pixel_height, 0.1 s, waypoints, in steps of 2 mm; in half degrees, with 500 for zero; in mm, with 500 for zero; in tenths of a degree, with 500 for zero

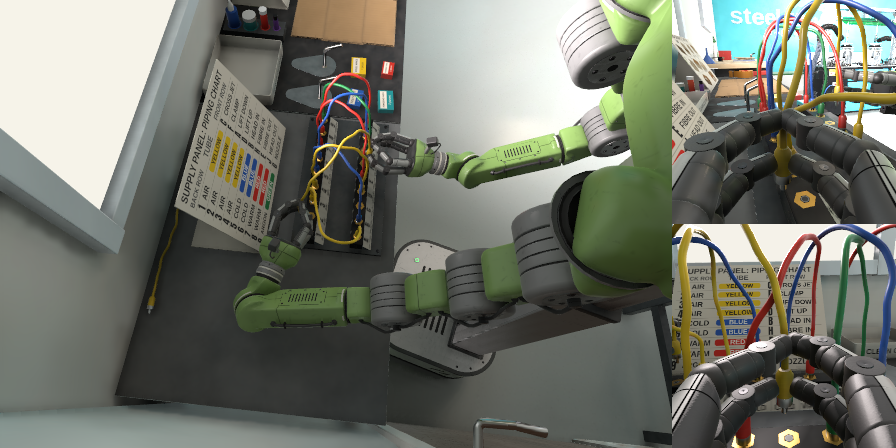R 120 859 563, -98 -13 15, 15 0 99, 0, tips 18 0 144, 18 8 148, -18 11 145, -18 -11 145. L -60 869 403, 36 -4 93, 93 3 -36, 0, tips 19 3 146, 18 -6 147, -18 -11 146, -18 11 145. Base. Camera 1776, 3 92 39, 100 -3 0

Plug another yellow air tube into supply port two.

R369149455501495495500t500530477i500452459m500456467r500544466 L308208451500503499501t500465474i500547459m500545466r500457467 B500500499
